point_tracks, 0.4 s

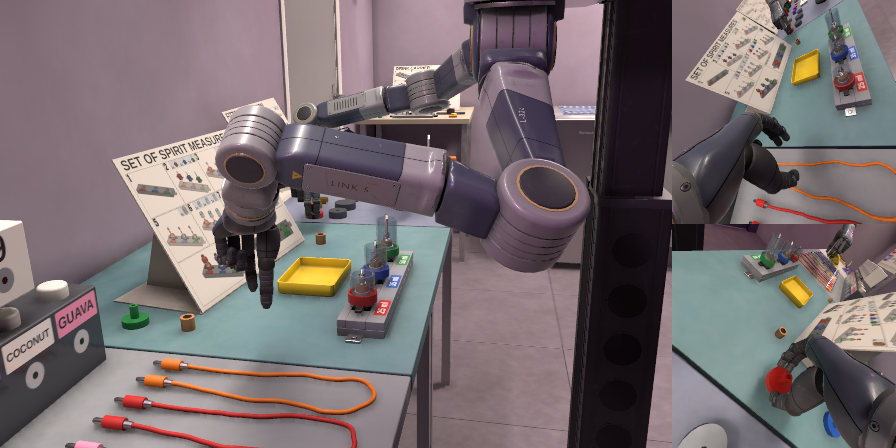R -52 -33 1533, 4 96 28, -8 29 -95, 37, tips 15 20 124, 23 72 125, 6 71 125, -10 41 56, -22 41 52. L -97 86 832, 4 96 28, 27 26 -93, 46, tips 15 -16 124, 24 -77 125, 6 -77 125, -10 -40 66, -22 -39 60. Base. Camera 447, -4 -96 -28
0: (311.2, 161.1, 1.499)
1: (314.9, 206.5, 1.560)
2: (312.3, 212.7, 1.506)
3: (0.015, 0.020, 0.124)
4: (0.023, 0.072, 0.125)
5: (0.006, 0.071, 0.125)
6: (-0.010, 0.041, 0.056)
7: (-0.022, 0.041, 0.052)
10: (255.1, 199.9, 0.799)
11: (265.7, 296.7, 0.802)
12: (257.7, 279.1, 0.863)
13: (0.015, -0.016, 0.124)
14: (0.024, -0.077, 0.125)
15: (0.006, -0.077, 0.125)
16: (-0.010, -0.040, 0.066)
17: (-0.022, -0.039, 0.060)
base: (0.000, 0.000, 0.000)

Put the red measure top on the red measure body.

0: (313.1, 160.0, 1.454)
1: (315.7, 207.8, 1.507)
2: (314.9, 212.3, 1.467)
3: (0.016, 0.036, 0.121)
4: (0.022, 0.063, 0.123)
5: (0.006, 0.064, 0.123)
6: (-0.010, 0.043, 0.056)
7: (-0.021, 0.041, 0.051)
10: (255.1, 199.9, 0.799)
11: (265.8, 296.8, 0.801)
12: (257.7, 279.2, 0.863)
14: (0.024, -0.078, 0.125)
16: (-0.010, -0.040, 0.065)
17: (-0.021, -0.039, 0.060)
